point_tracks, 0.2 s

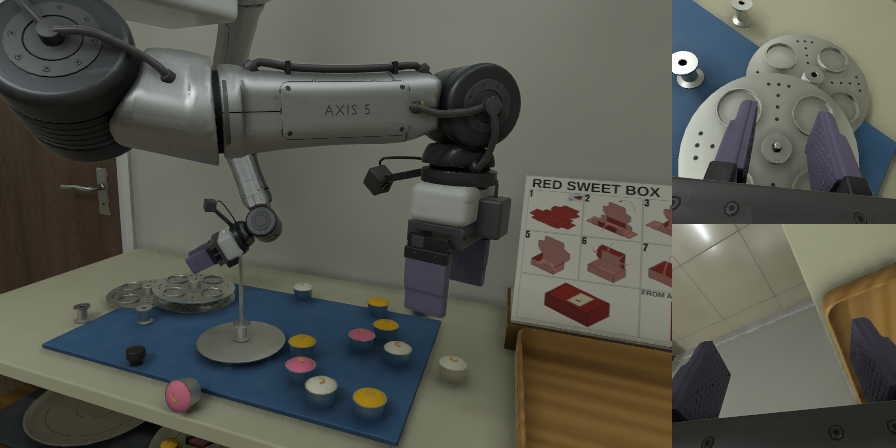R 112 61 463, -4 97 23, 58 -16 80, 94. L -314 82 1031, -88 47 -5, -18 -23 96, 41. Base. Camera 426, 4 -97 -23
0: (458.5, 163.7, 0.436)
1: (422.4, 300.3, 0.418)
2: (467.2, 269.6, 0.509)
10: (242.5, 234.6, 1.037)
11: (196.2, 255.8, 1.060)
12: (193.0, 264.1, 1.002)
base: (0.000, 0.000, 0.000)

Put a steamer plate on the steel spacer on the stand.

0: (458.8, 163.6, 0.436)
1: (422.8, 300.3, 0.418)
2: (467.5, 269.5, 0.508)
10: (241.0, 236.2, 1.037)
11: (195.0, 257.1, 1.062)
12: (191.4, 265.5, 1.004)
